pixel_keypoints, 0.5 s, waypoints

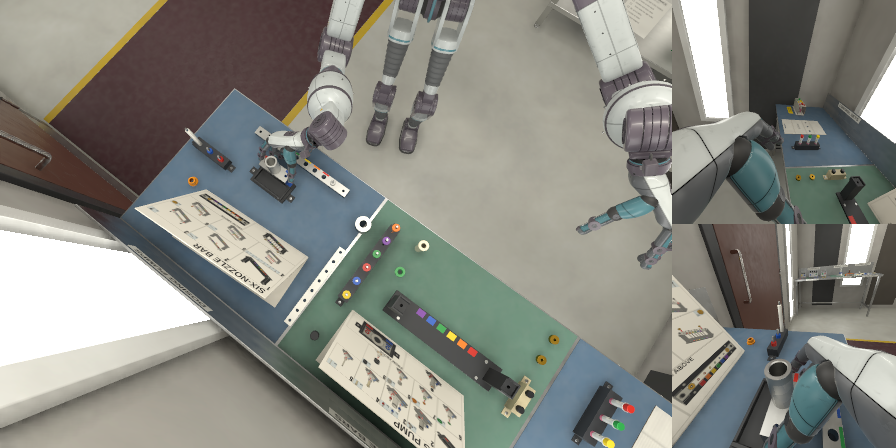R -199 -186 1161, -34 61 72, -79 -60 13, 72, tips 18 -6 153, 20 117 154, 9 56 78. L 611 44 773, -30 69 66, -87 -48 11, 119, tips 21 14 152, 30 -130 154, 6 -130 154. Base. Camera 2014, -1 -18 -98

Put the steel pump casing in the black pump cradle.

R442388497442441496424420495t505545501i504457498m500500500 L827469500747506500808552500t500500500i500500500m500500500
